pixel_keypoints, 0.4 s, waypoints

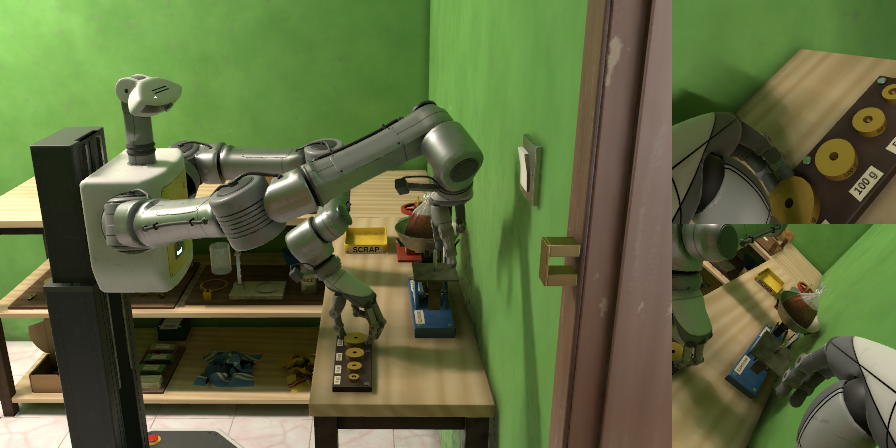R 200 48 1267, 13 94 32, 5 -33 94, 69, tips 12 8 134, 26 93 136, 7 93 136, -11 43 71. L 42 242 1512, 2 94 33, -95 -8 30, 43, tips 14 -22 134, 25 -82 135, 7 -80 134, -11 -43 68. Base. Camera 1556, -3 -94 -33

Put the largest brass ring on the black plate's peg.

R603444500611553498607525502t500500500i500500500m500500500r500500500 L518586499509659497529664500t501484497i499507499m500508499r500499495 B500500500
